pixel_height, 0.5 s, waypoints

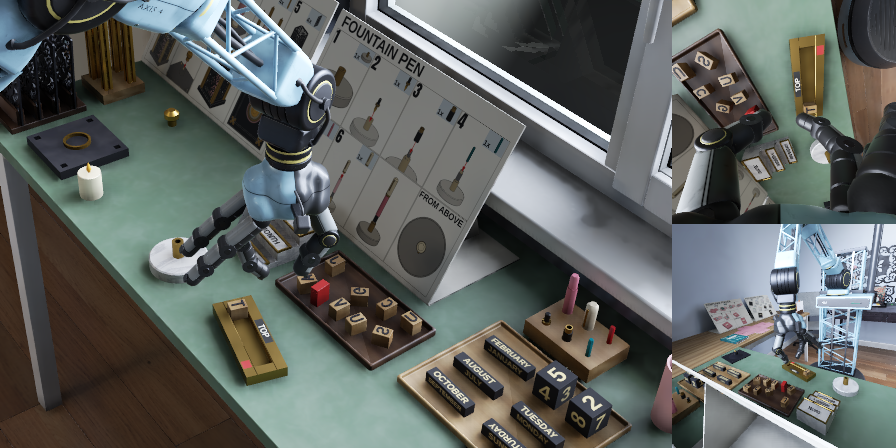R -33 999 1186, -4 100 -1, -98 -4 -20, 32, tips 0 -29 176, 30 125 156, 0 27 178, -30 125 156. Camera 1113, 3 62 79, 100 -4 0

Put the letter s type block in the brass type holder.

R366281114500530501501t500500500i500500500m500501501r500500500
